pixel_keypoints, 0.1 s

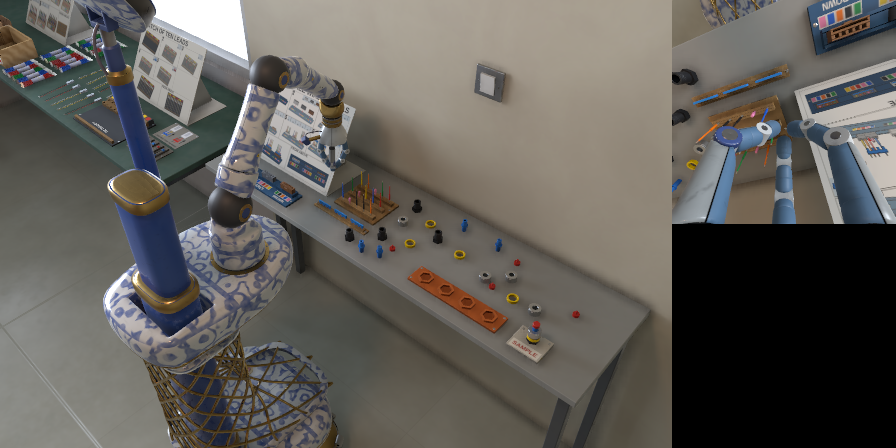R -9 -185 2015, 2 77 63, 5 -63 77, 9, tips 0 -13 145, 11 6 145, -11 6 145. Base. Camera 2099, -4 -75 -66

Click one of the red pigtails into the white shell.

R512365493513419494512411494t500499501i502501502m498501502 B500500500
